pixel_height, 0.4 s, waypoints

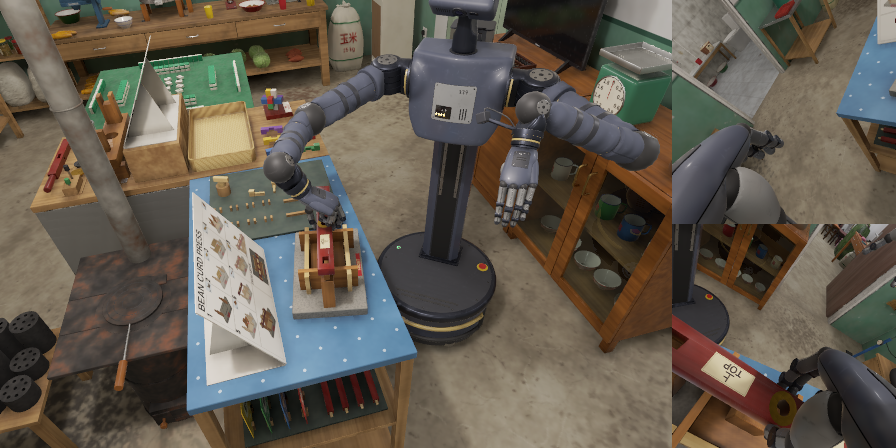R -71 765 882, -6 100 2, 100 6 3, 32, tips 15 22 124, 23 69 126, 7 69 125, -10 42 56, -22 42 51. L 358 660 806, 0 100 0, 38 0 93, 96, tips 15 12 123, 21 -106 124, 4 -106 125, -13 -107 122, -28 -104 102. Base. Camera 957, -3 65 75, 100 5 0

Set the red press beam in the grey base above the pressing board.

R324226182500500500485t501513497i500494499m499493498r500500500l501499501 L502204297 B500500500
